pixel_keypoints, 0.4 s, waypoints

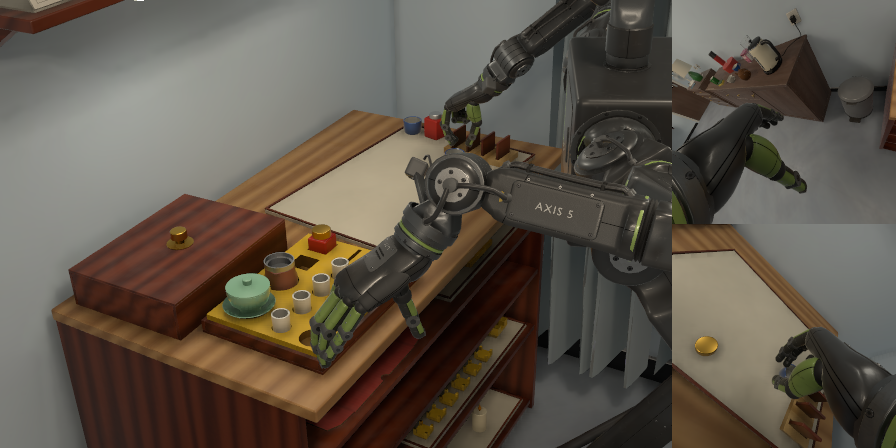R 276 -186 2040, 4 87 49, -89 -19 41, 20, tips 15 30 124, 24 64 126, 6 64 126, -10 40 66, -22 39 60. L 40 135 1097, 6 87 49, 98 -15 16, 96, tips 15 12 123, 21 -106 124, 4 -106 125, -13 -107 122, -28 -104 102. Base. Camera 1750, -6 -87 -49

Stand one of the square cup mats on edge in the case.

R667278542671355540658350541t499500500i499500500m500500500r500500499l500500499 L529538500580655500485680500 B500500500
